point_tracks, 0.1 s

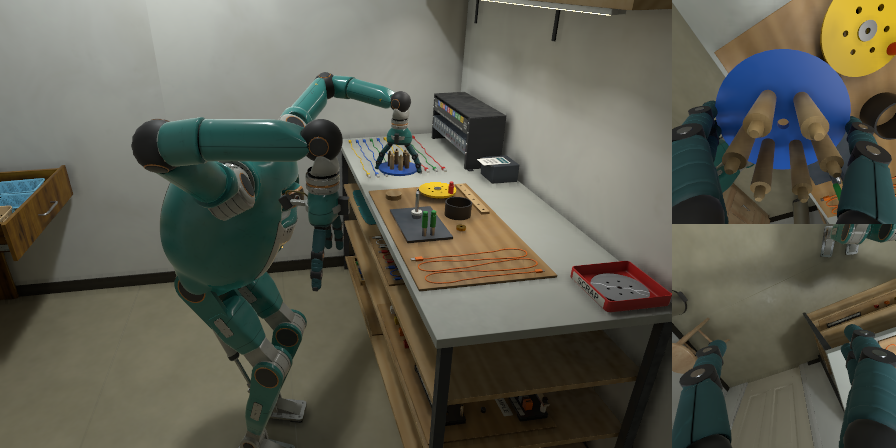R -19 70 955, 2 89 45, 21 -44 87, 126, tips 0 -75 146, 12 74 147, -12 74 147. L 226 -206 1826, 3 89 45, 93 15 -35, 126, tips 0 76 145, 12 -76 145, -12 -76 145. Base. Camera 785, -2 -89 -45
0: (322.6, 201.8, 0.902)
1: (315.5, 280.8, 0.891)
2: (333.0, 241.6, 1.019)
3: (0.000, -0.075, 0.146)
4: (0.012, 0.074, 0.147)
5: (-0.012, 0.074, 0.147)
10: (398.5, 133.7, 1.772)
11: (417.4, 168.2, 1.800)
12: (378.2, 163.9, 1.851)
13: (0.000, 0.076, 0.145)
14: (0.012, -0.076, 0.145)
15: (-0.012, -0.076, 0.145)
base: (0.000, 0.000, 0.000)

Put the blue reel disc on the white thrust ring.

0: (322.7, 201.9, 0.901)
1: (315.5, 280.9, 0.891)
2: (333.0, 241.6, 1.019)
10: (403.7, 134.6, 1.733)
11: (422.2, 169.8, 1.762)
12: (383.5, 165.5, 1.811)
13: (0.000, 0.057, 0.151)
14: (0.012, -0.060, 0.151)
15: (-0.012, -0.061, 0.151)
